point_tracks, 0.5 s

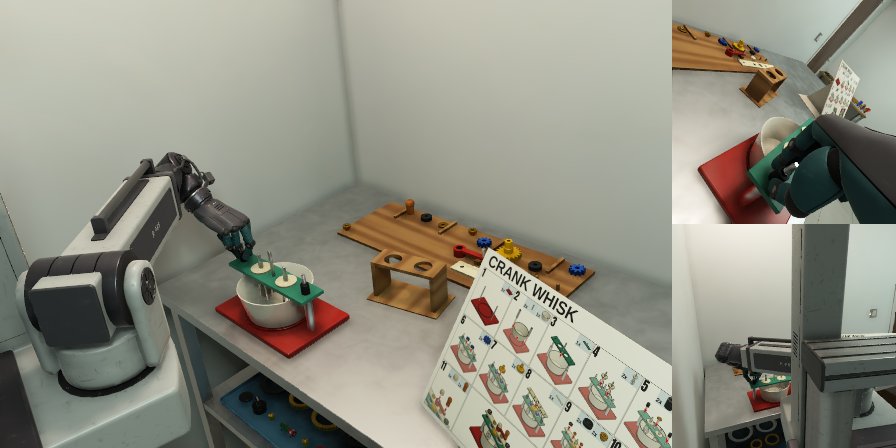R -205 63 1468, 22 88 41, 86 2 -52, 9, tips 15 35 122, 24 58 122, 6 60 122, -8 29 64, -17 31 56. Base. Camera 1701, -11 -88 -47
0: (225.6, 202.6, 1.419)
1: (236.4, 251.4, 1.475)
2: (246.8, 252.0, 1.460)
3: (0.015, 0.035, 0.122)
4: (0.024, 0.058, 0.122)
5: (0.006, 0.060, 0.122)
6: (-0.008, 0.029, 0.064)
7: (-0.017, 0.031, 0.056)
base: (0.000, 0.000, 0.000)

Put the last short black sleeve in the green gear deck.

0: (225.7, 202.9, 1.419)
1: (235.6, 251.6, 1.477)
2: (247.9, 252.3, 1.459)
3: (0.015, 0.033, 0.122)
4: (0.024, 0.061, 0.123)
5: (0.006, 0.064, 0.123)
6: (-0.008, 0.029, 0.063)
7: (-0.017, 0.031, 0.057)
